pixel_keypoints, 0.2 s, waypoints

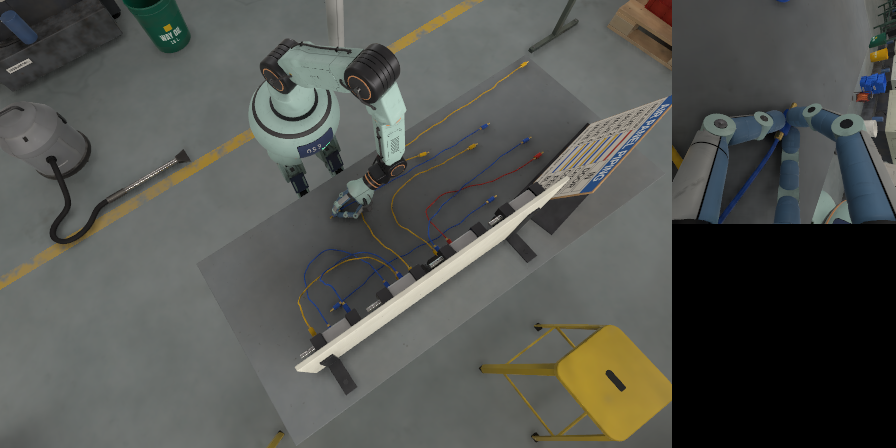R 7 -37 1329, -66 62 44, -72 -68 -12, 8, tips 0 -8 142, 10 6 144, -9 14 145. Base. Camera 2083, -8 -36 -93

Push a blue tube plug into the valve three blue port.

R525447502503485502499480503t500498501i495497497m505489496 B500500500
